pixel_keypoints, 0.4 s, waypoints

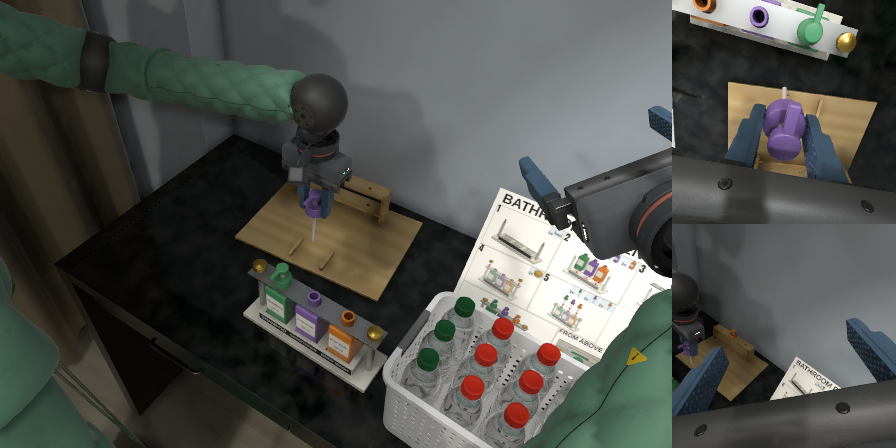R 239 -72 466, -4 -54 84, 91 -36 -19, 110. L -37 -33 899, -5 70 71, -84 -41 35, 35. Base. Camera 896, 5 -71 -71

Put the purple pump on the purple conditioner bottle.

R832485500687423500827342500 L481471453469539456490557459 B500500500
